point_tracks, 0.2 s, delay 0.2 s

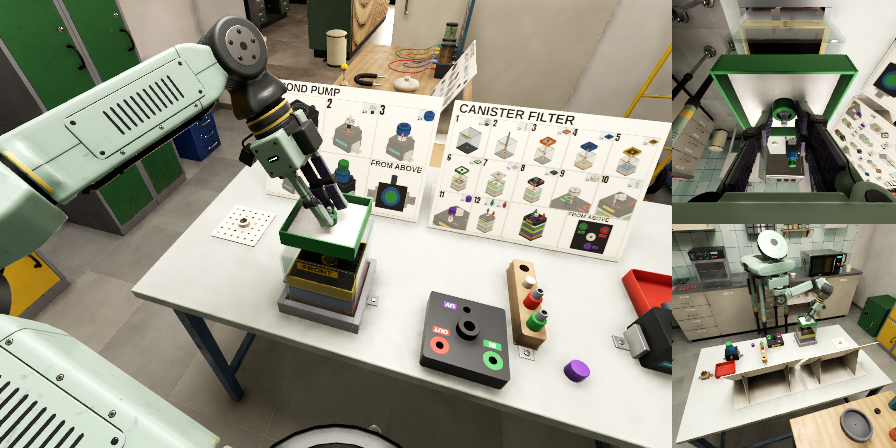R -14 -25 508, 46 74 49, 30 -65 69, 29. Base. Head 0 44. Camera 557, 0 -73 -69
0: (285.7, 143.0, 0.449)
1: (321.2, 217.4, 0.491)
2: (331.1, 198.3, 0.525)
base: (0.000, 0.000, 0.000)
head: (0.000, 0.759)

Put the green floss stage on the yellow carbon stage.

0: (287.6, 161.3, 0.469)
1: (324.2, 225.3, 0.522)
2: (328.1, 217.4, 0.536)
